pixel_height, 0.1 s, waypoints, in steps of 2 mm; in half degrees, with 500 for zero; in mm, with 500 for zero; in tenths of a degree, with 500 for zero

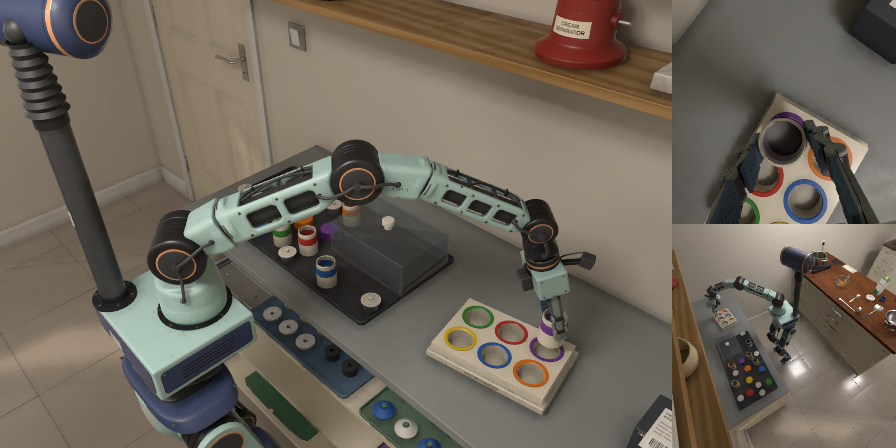R 418 931 898, 28 96 3, 10 0 -100, 53. Base. Camera 1865, -3 59 81, 100 5 0

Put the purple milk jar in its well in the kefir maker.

R548331447500500500490 B500500500
